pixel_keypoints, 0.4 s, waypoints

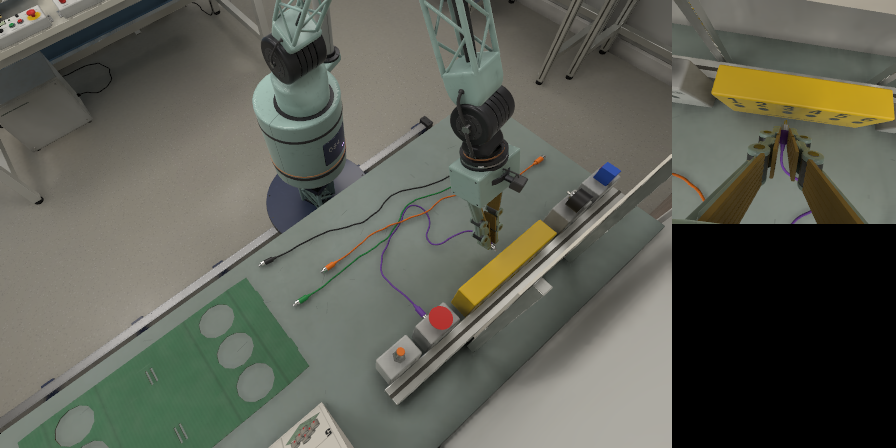R 361 30 947, 29 68 68, -78 57 -24, 12. Base. Camera 953, -8 -47 -88

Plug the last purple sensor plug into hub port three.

R649466498653515497648522500 B500500500
